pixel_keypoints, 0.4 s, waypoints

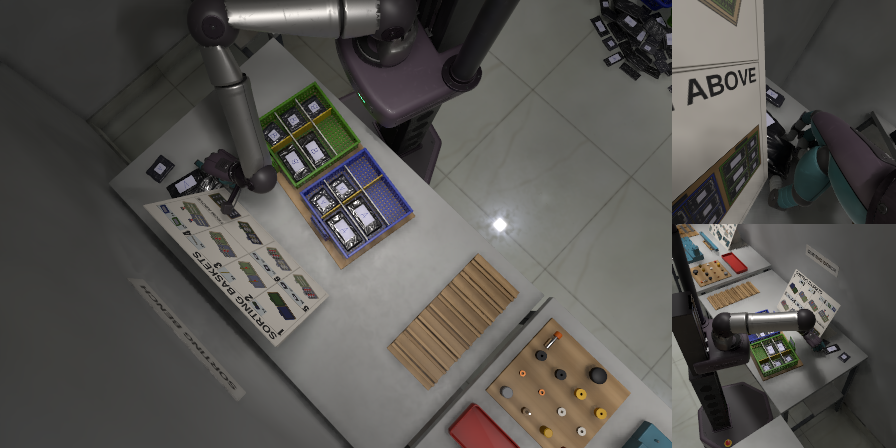R -335 -129 1237, -27 15 95, -82 -55 -14, 36, tips 15 12 113, 15 81 112, 6 43 74, -10 40 66, -22 39 60. Base. Camera 1972, 0 -16 -99

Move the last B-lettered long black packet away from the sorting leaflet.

R380413505387437504373424505t501508493i502494495m500500499r500500499l500500499 B500500500
